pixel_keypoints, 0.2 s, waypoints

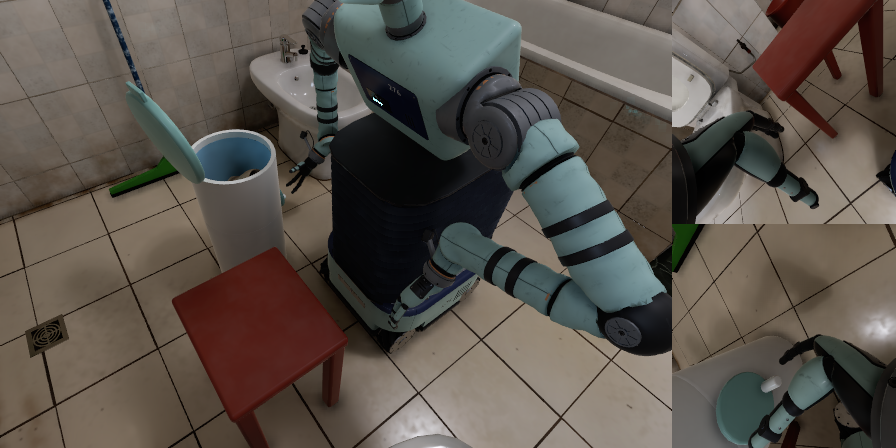R -167 -156 1350, -70 61 -38, -11 43 90, 81, tips 8 -22 97, 18 70 105, 3 120 92. L 163 188 829, 7 61 79, 81 -50 32, 81, tips 13 10 103, 18 -89 104, 3 -90 105. Camera 1185, 3 -67 -74

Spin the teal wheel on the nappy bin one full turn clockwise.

R476407498452423499452445499t500500500m500508495 L577586500589606500555645500
